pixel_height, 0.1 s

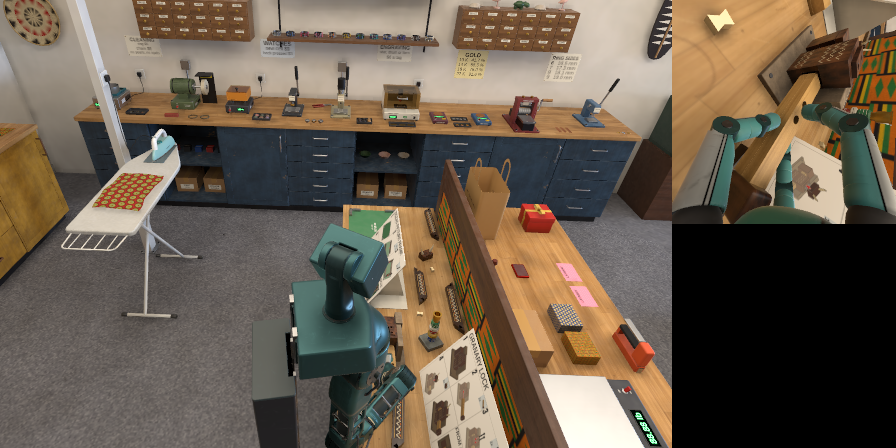R 235 1337 932, 23 63 74, 82 -53 19, 34, tips 0 -14 149, 28 16 153, -25 14 156. Base. Camera 1411, 1 59 81, 100 -3 0

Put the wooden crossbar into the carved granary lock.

R389366073500500500485t500504499i500501500m509495497
